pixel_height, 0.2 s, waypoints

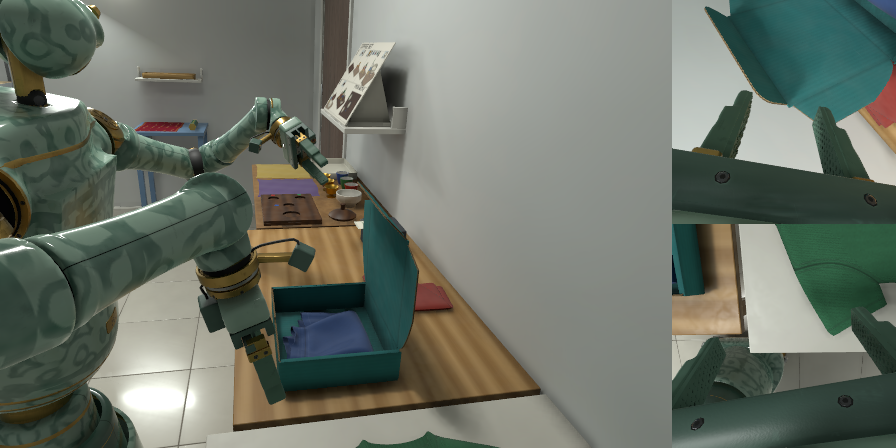R -78 372 458, 23 97 9, 37 0 -93, 110. L -21 248 931, 64 45 -61, 3 79 62, 54. Base. Camera 572, 2 37 93, 100 -4 0

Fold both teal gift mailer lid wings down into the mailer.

R261359200 L326167326519517496500 B500500500
